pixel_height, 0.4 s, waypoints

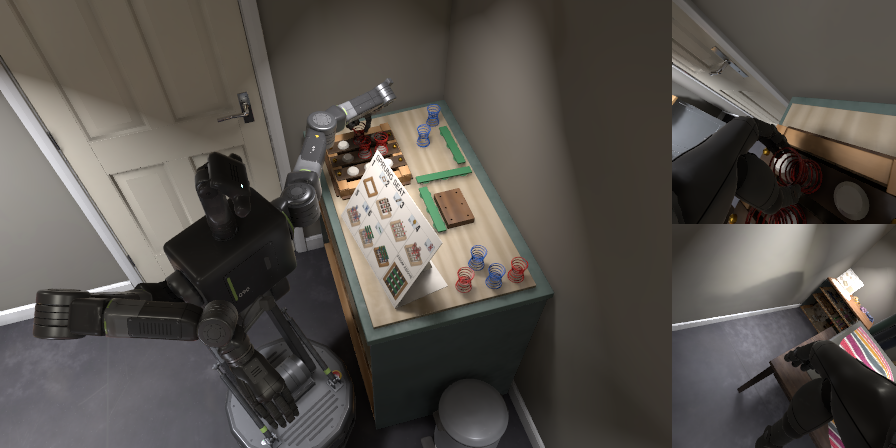R -216 1143 447, 0 100 0, 68 0 -73, 96, tips 15 -12 123, 21 106 124, 4 106 125, -13 107 122, -28 104 102. L -26 1470 1599, -1 100 0, 91 1 -41, 40, tips 14 -19 124, 23 -75 125, 6 -75 125, -10 -43 56, -22 -42 51. Base. Camera 1607, -6 79 61, 100 8 0

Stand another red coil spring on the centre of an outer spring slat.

R274393463 L358128130500500500485t501488498i499507499m500506498r500501500l501500500 B500500500
